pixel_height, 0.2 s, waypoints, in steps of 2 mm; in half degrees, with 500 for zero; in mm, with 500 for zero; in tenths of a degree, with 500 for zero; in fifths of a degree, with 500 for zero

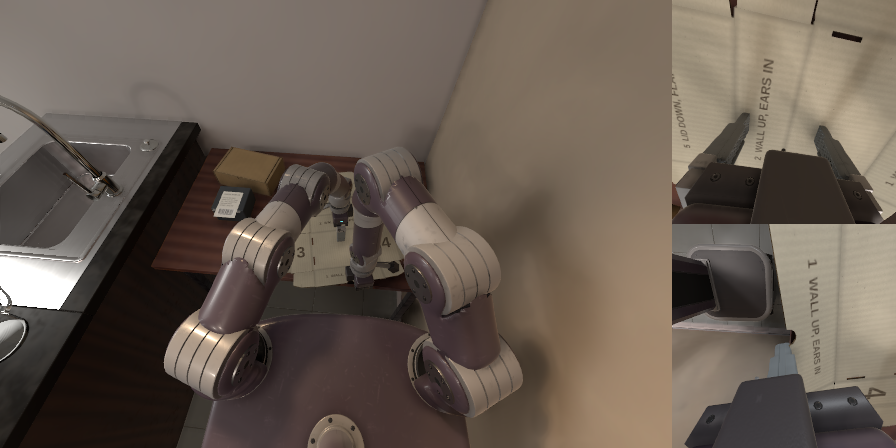R 74 812 300, 0 100 -3, -15 3 99, 0. L 10 828 527, 0 100 0, 13 0 -99, 94. Base. Head 3 57. Camera 1623, 0 84 55, 100 0 0

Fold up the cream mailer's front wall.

R358277414502499501501 L338228392501500500501 B500500500
